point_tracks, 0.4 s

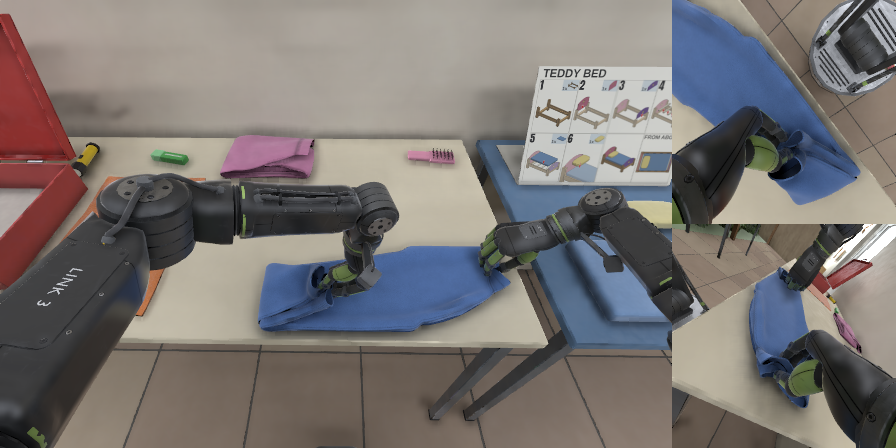R 341 98 705, -20 65 74, -98 -14 -14, 2, tips 18 41 123, 22 60 125, 4 57 125, -13 53 122, -27 54 109. L -19 127 639, -74 43 51, -67 -51 -54, 0, tips 14 -39 124, 21 -54 126, 4 -54 125, -12 -50 122, -28 -52 109. Base. Head 0 48. Camera 610, 0 -67 -74
0: (528.0, 234.0, 0.616)
1: (497.3, 269.0, 0.706)
2: (487.9, 267.7, 0.703)
3: (0.018, 0.041, 0.123)
4: (0.022, 0.060, 0.125)
5: (0.004, 0.057, 0.125)
6: (-0.013, 0.053, 0.122)
7: (-0.027, 0.054, 0.109)
10: (374.4, 265.1, 0.577)
11: (321.8, 285.5, 0.633)
12: (328.8, 289.6, 0.644)
13: (0.014, -0.039, 0.124)
14: (0.021, -0.054, 0.126)
15: (0.004, -0.054, 0.125)
16: (-0.012, -0.050, 0.122)
17: (-0.028, -0.052, 0.109)
base: (0.000, 0.000, 0.000)
head: (0.001, 0.837)

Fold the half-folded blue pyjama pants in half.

0: (527.4, 235.9, 0.619)
1: (497.1, 270.8, 0.709)
2: (488.7, 269.7, 0.706)
3: (0.022, 0.078, 0.101)
4: (0.020, 0.036, 0.115)
5: (0.005, 0.045, 0.119)
6: (-0.013, 0.052, 0.122)
10: (374.7, 265.0, 0.578)
11: (317.2, 282.5, 0.626)
12: (333.5, 292.1, 0.652)
13: (0.015, -0.026, 0.124)
14: (0.021, -0.068, 0.125)
15: (0.004, -0.068, 0.125)
16: (-0.012, -0.066, 0.122)
17: (-0.028, -0.067, 0.109)
